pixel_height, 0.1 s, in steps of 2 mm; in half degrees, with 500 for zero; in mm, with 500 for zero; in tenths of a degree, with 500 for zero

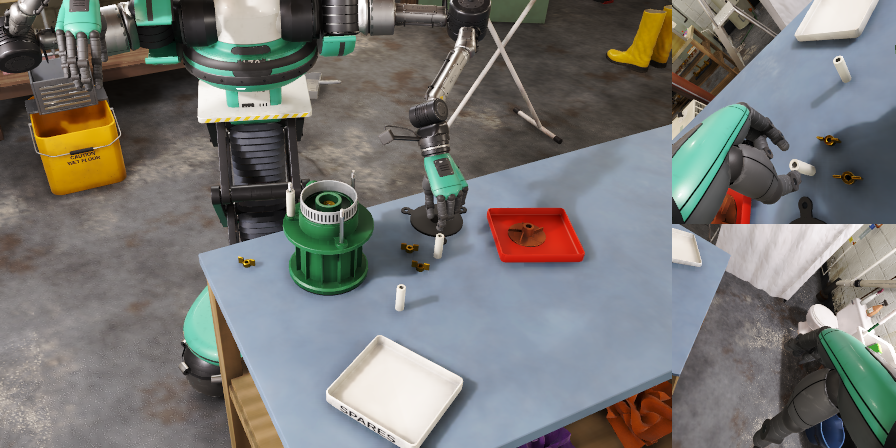R -436 541 1164, -1 100 -1, 14 -1 -99, 96, tips 15 -12 123, 21 106 124, 4 106 125, -13 107 122, -28 104 102. L 216 861 1128, 0 100 0, -34 0 94, 15, tips 15 -26 124, 15 -68 126, 7 -44 74, -10 -40 66, -21 -39 60. Base. Camera 1782, 0 61 79, 100 -1 0

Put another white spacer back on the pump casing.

R098068620 L440223454500495499501t500500500i500500500m500500499r500500500l500500500 B500500500
